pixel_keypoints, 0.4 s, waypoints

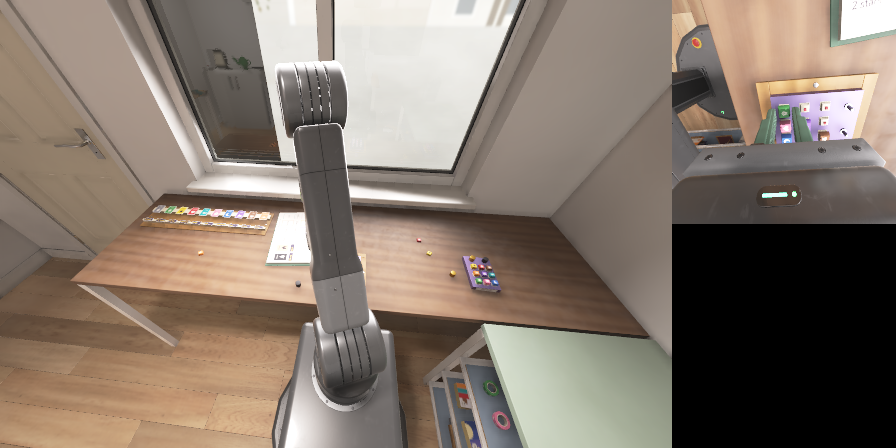R 14 187 798, 0 72 70, 9 -69 71, 22. Base. Camera 739, 0 -72 -70

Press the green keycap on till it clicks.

R503545497502579507503572488 B500500500
